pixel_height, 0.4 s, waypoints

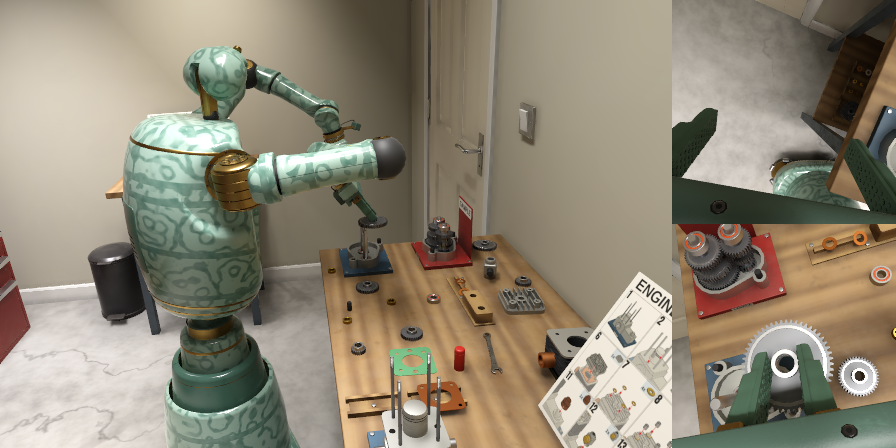R 67 515 1352, 58 81 1, 2 0 -100, 23. L 8 492 1694, 26 96 6, 23 0 -97, 110. Base. Camera 691, -2 37 93, 100 6 0

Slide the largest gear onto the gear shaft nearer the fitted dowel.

R361207168501484500477 L346172199500500500500 B500500500
